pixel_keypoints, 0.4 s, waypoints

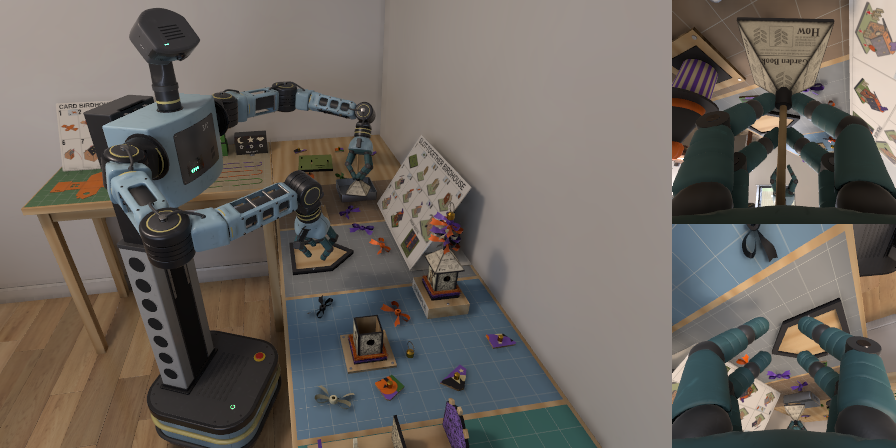R -47 66 1138, 12 66 74, -94 -16 30, 24, tips 19 -21 131, 19 20 131, -19 21 131, -19 -21 131. L 75 -170 1521, -13 99 1, 96 12 -24, 10, tips 19 12 131, 19 -14 131, -19 -6 130, -19 6 130. Base. Camera 1636, -1 -86 -52

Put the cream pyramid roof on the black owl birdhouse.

R474491500490538499472533501t500500500i500500500m500500500r500500500 L524376500523427501517426500t500492497i500514494m500511495r500489494 B510468518
